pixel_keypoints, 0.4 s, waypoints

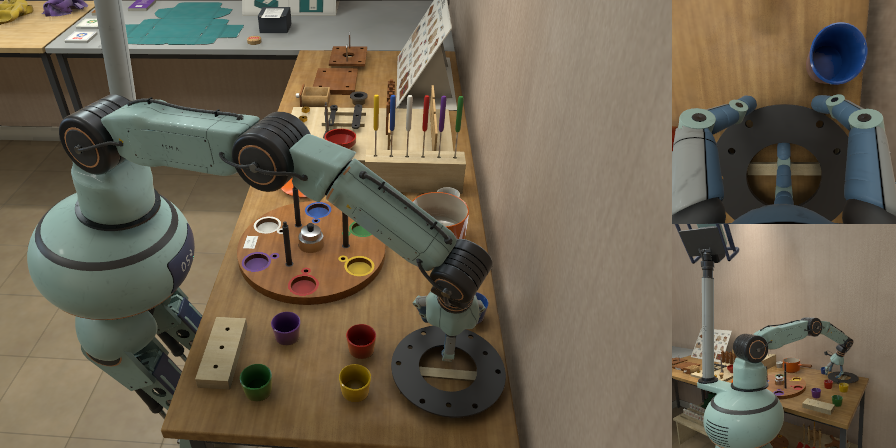R 210 199 1111, 8 51 86, 81 47 -35, 71, tips 0 -43 146, 38 22 147, -38 22 146. Base. Camera 882, -3 -79 -62

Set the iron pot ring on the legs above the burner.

R615622503591641502628676504t500506501i495497500m506497501
